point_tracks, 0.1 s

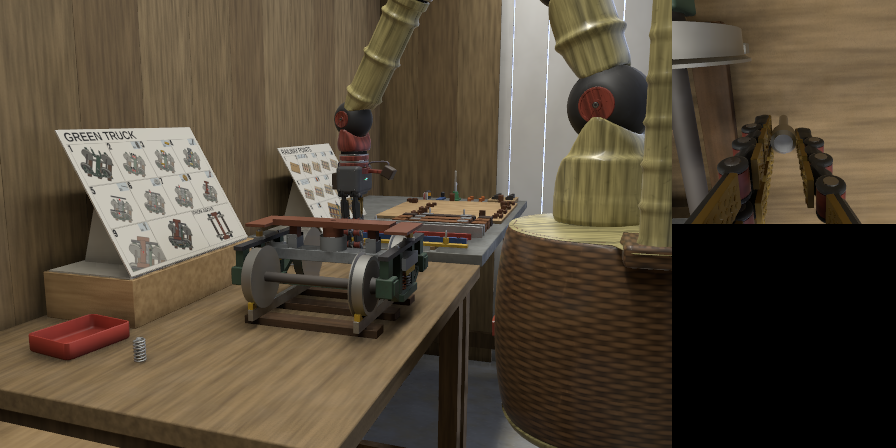R 43 50 1398, 2 99 15, 37 -15 92, 19. Base. Camera 364, -1 -99 -16
0: (353.7, 191.6, 1.381)
1: (351.5, 247.6, 1.380)
2: (357.6, 244.4, 1.416)
base: (0.000, 0.000, 0.000)

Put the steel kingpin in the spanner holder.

0: (354.2, 199.3, 1.381)
1: (352.5, 254.8, 1.386)
2: (357.2, 252.1, 1.414)
